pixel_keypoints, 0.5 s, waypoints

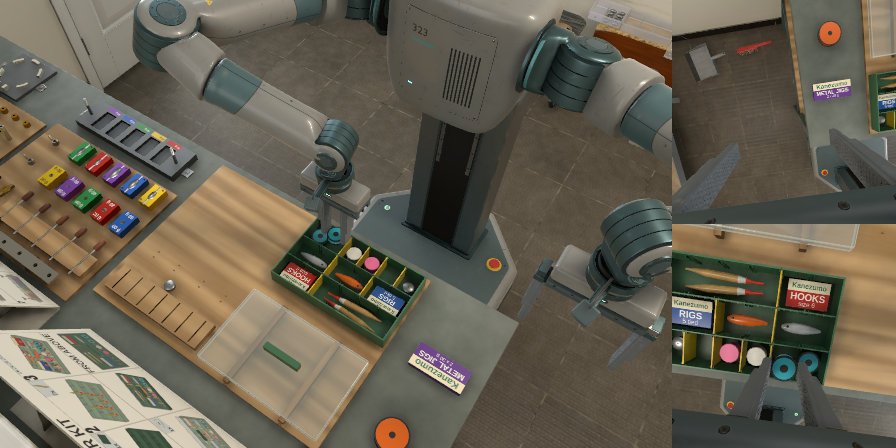R 0 17 1185, 1 58 82, -82 -46 33, 37. L 345 164 850, 1 57 82, -82 -46 34, 128. Base. Camera 1053, -1 -57 -82

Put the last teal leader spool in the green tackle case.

R498465513509526512489509511 L759607500684625500779704500 B500500500
